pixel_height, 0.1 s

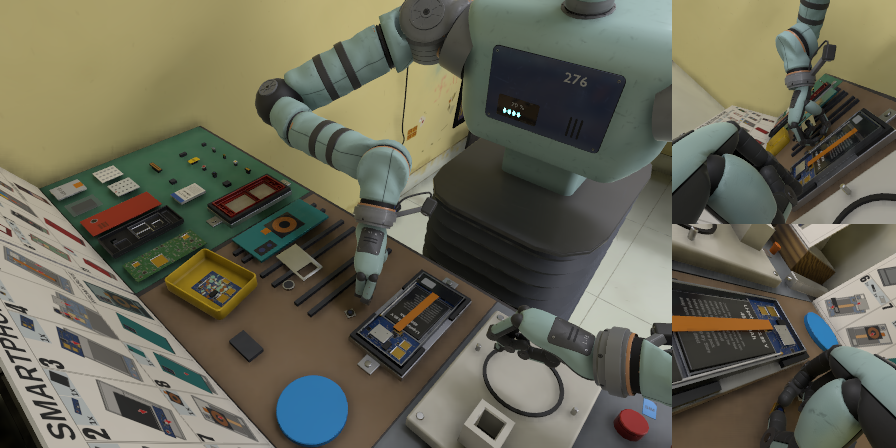R 56 532 457, -2 100 -5, -31 -5 -95, 1, tips 14 29 91, 16 49 92, 6 37 55. L 206 456 310, -34 90 29, 75 44 -49, 0, tips 18 -37 67, 15 -40 105, 5 -37 62. Base. Camera 537, 0 64 77, 100 -1 0

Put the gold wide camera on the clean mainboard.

R368290017500500500499t500503498i501496498m500500501 L501346081t500500500i499500500m500500500 B500500500
